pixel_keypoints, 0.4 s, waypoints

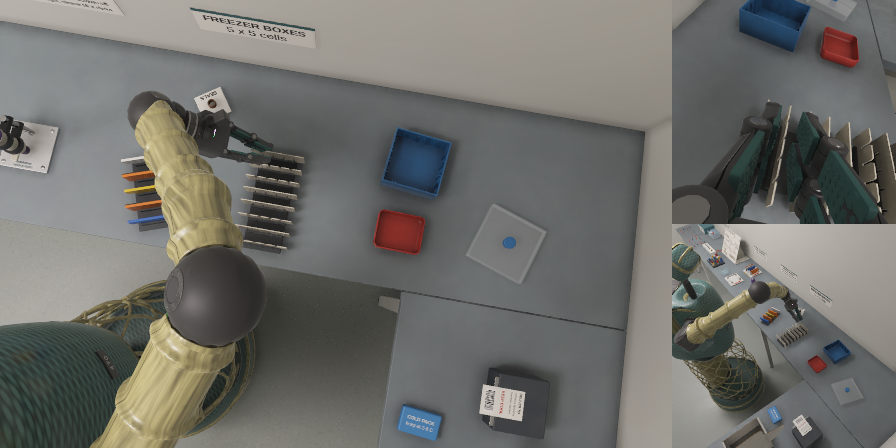R -166 -155 1018, 77 21 60, -17 98 -12, 17. Camera 1907, 1 -13 -99

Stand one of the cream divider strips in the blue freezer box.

R382384552432397548428421548
